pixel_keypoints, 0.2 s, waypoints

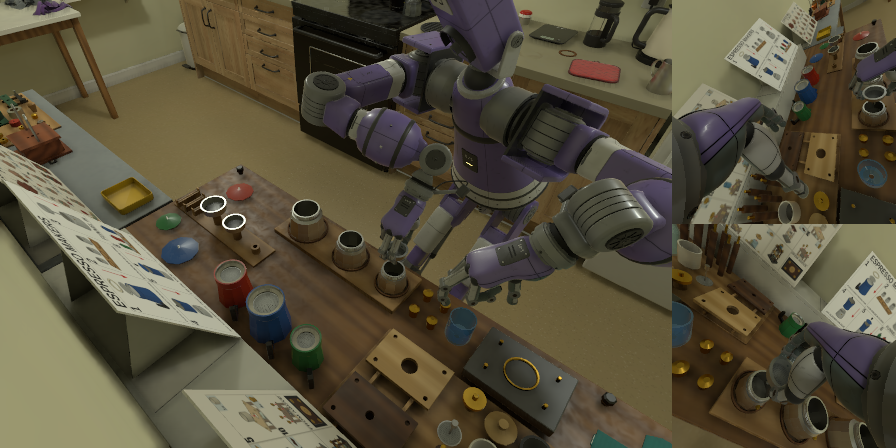R 140 60 931, -7 71 70, -67 49 -56, 41, tips 15 17 124, 24 73 125, 6 73 125, -10 43 56. L 227 115 642, 0 72 70, 100 4 -4, 90, tips 15 6 125, 24 -99 126, 6 -99 126, -10 -40 66. Base. Camera 832, 0 -72 -70

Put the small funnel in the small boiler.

R569481500565529495553545504t501511498i499494499m500494498 L662529500675609500608604500t500500500m500500500r500500499 B500500500
